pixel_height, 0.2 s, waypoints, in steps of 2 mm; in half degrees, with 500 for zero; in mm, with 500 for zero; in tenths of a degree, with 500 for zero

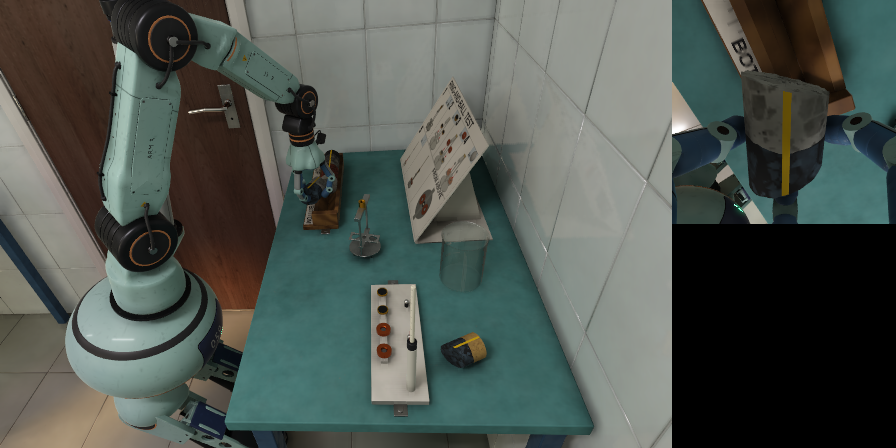R -123 618 937, 0 100 -1, 56 -1 -83, 41, tips 0 -33 146, 30 18 146, -15 10 142. Base. Camera 1545, -6 61 79, 100 9 0

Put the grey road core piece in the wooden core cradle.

R318184462501472501486t500519493i482478490m505496497 B500500500
